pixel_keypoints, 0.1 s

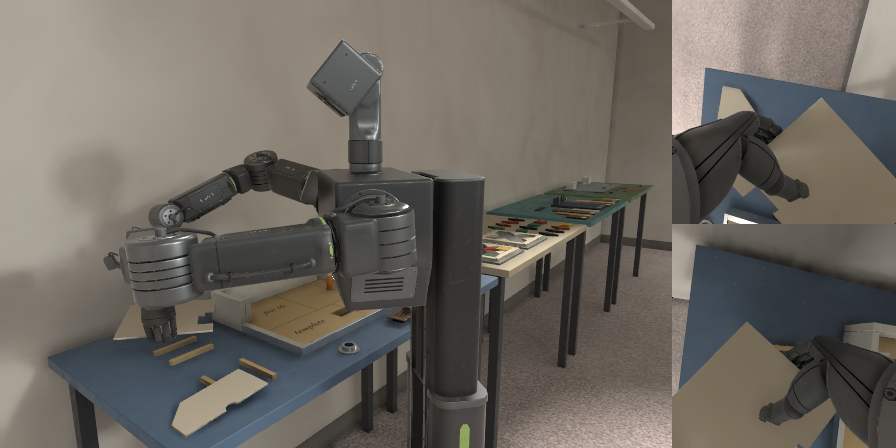R -414 183 1173, 18 82 -54, -16 57 81, 61, tips 13 3 105, 18 76 106, 3 76 105, -11 76 103, -23 78 91. L -382 207 1033, -16 45 88, -17 -89 42, 62, tips 13 -2 105, 18 -76 105, 4 -77 105, -10 -77 102, -24 -79 90. Base. Camera 527, -2 -98 -19

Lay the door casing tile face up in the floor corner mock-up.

R345548488331603487340622484t500500500i500498500m500500500r500498500l500501500 L286623477314620481308673482t500500500i500502500m500500500r500501500 B500500500
